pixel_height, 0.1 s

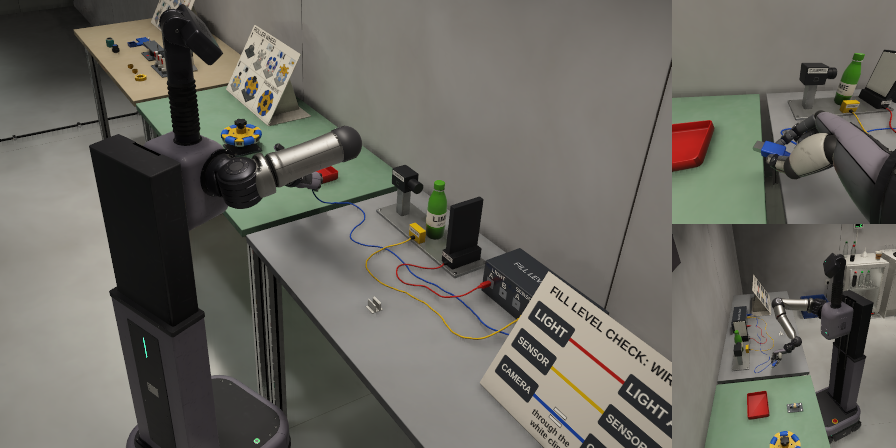R -63 1068 1896, 4 71 71, 100 1 -6, 5, tips 13 27 104, 13 51 105, 6 38 52, -9 36 47. Base. Camera 1176, 0 54 84, 100 -1 0

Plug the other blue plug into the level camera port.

R324186115500534499495t502520493i503481492m500500500r500500500 B500500500
